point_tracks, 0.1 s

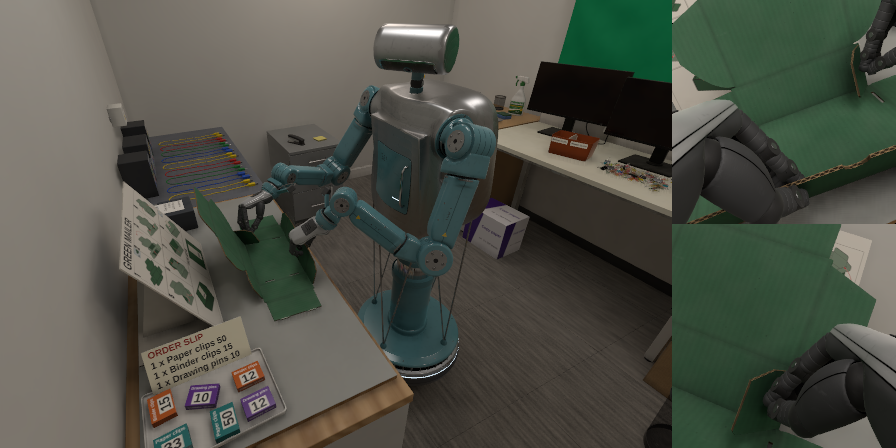R -275 23 1137, -7 100 1, -90 -6 -43, 0, tips 13 44 122, 21 49 125, 4 49 125. L -108 75 1060, -16 59 79, 86 -31 40, 0, tips 15 -31 123, 21 -42 123, 4 -48 124. Base. Camera 1493, -1 -84 -54
0: (251.8, 192.9, 1.137)
1: (252.4, 230.5, 1.142)
2: (246.1, 230.1, 1.133)
3: (0.013, 0.044, 0.122)
4: (0.021, 0.049, 0.125)
5: (0.004, 0.049, 0.125)
10: (302.4, 224.9, 0.965)
11: (301.8, 247.2, 1.064)
12: (295.8, 249.4, 1.056)
13: (0.015, -0.031, 0.123)
14: (0.021, -0.042, 0.123)
15: (0.004, -0.048, 0.124)
base: (0.000, 0.000, 0.000)

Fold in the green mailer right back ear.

0: (254.9, 201.7, 1.115)
1: (251.0, 239.5, 1.126)
2: (244.7, 238.6, 1.118)
3: (0.018, 0.068, 0.111)
4: (0.020, 0.032, 0.116)
5: (0.005, 0.041, 0.120)
10: (302.4, 227.6, 0.970)
11: (302.3, 249.6, 1.069)
12: (296.3, 251.9, 1.061)
13: (0.018, -0.056, 0.114)
14: (0.018, -0.029, 0.116)
15: (0.005, -0.041, 0.120)
